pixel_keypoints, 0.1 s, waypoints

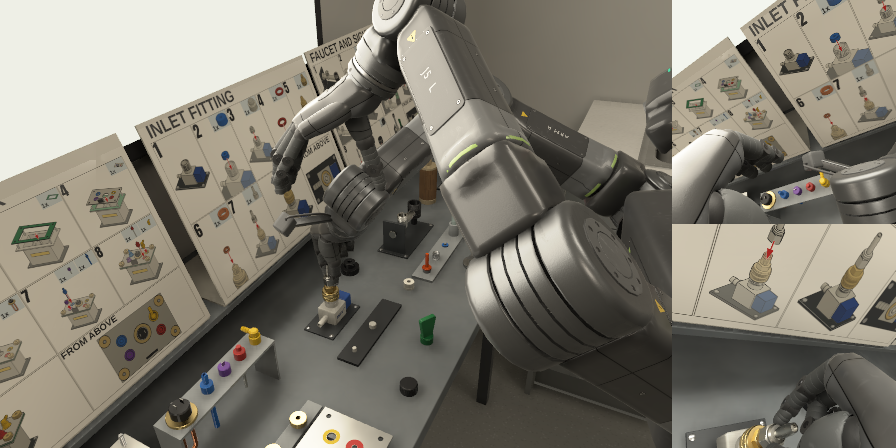R -10 86 920, 6 86 51, -35 -46 82, 4, tips 13 34 124, 17 62 124, 6 45 72, -9 40 65, -21 40 58. L -3 -55 664, 7 86 51, 97 6 -23, 96, tips 15 12 123, 21 -106 124, 4 -106 125, -13 -107 122, -28 -104 102. Base. Camera 638, -6 -86 -51

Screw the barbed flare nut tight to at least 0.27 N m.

R488483500495578503491569498t505506497i499496498m500500499r500500499l500500500 L489290501542436501452430501 B500500500
